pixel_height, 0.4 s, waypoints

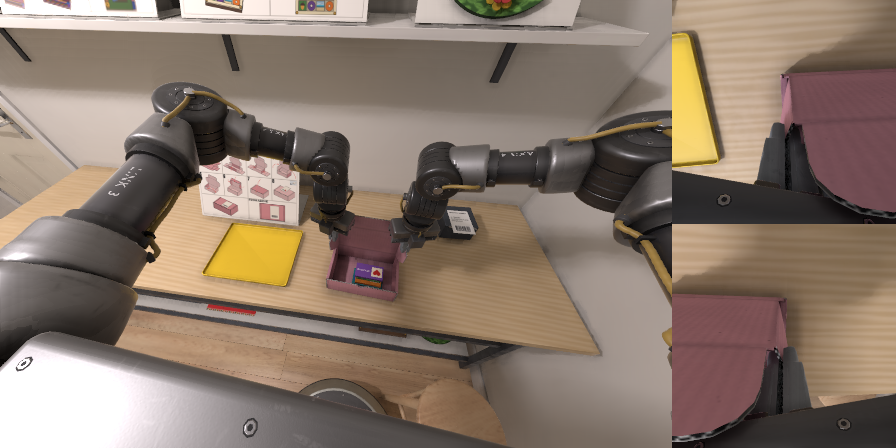R 198 528 373, 4 99 11, 100 -5 5, 2. L -8 529 416, 1 99 12, 88 5 -47, 2. Base. Head 11 49. Camera 699, 0 75 66, 100 0 0

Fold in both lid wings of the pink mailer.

R399253162524538506499 L334242160518462485498 E498500
